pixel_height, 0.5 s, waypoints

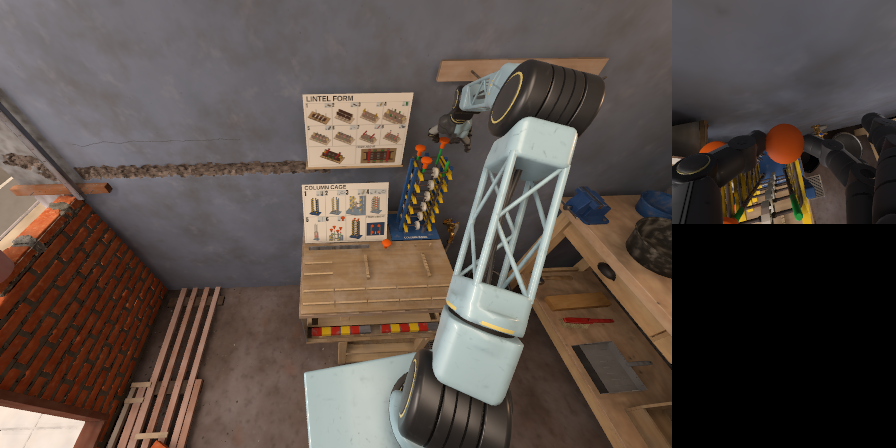R 453 579 1006, 13 82 56, 98 -1 -21, 36, tips 0 -30 175, 30 95 176, 0 29 177, -30 94 176. Base. Camera 1079, 0 74 68, 100 0 0

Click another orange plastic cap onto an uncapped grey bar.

R443142484501500500485t500531487i500499500m500452475r500500500 B500500500
